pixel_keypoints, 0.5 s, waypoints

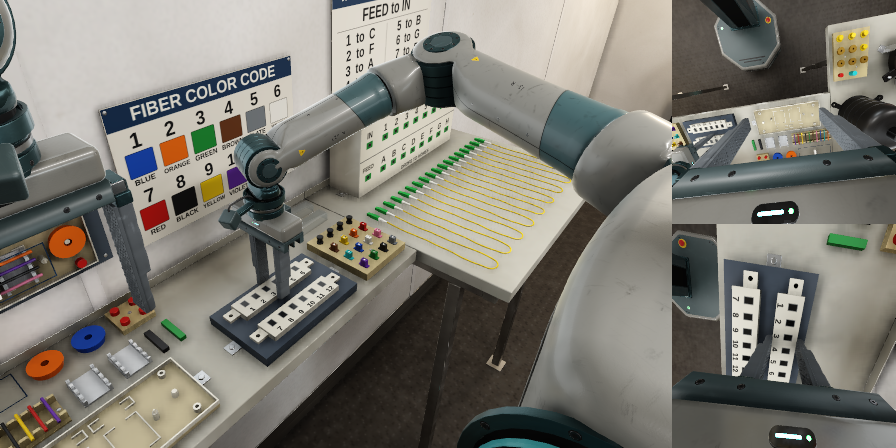R -119 114 881, 0 83 56, -76 -36 53, 43. L -231 99 403, 0 83 56, -65 43 -62, 128. Base. Camera 627, 0 -83 -56

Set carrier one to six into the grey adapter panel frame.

R431511501450601497423577503 L180499501141753501311603501 B500500500
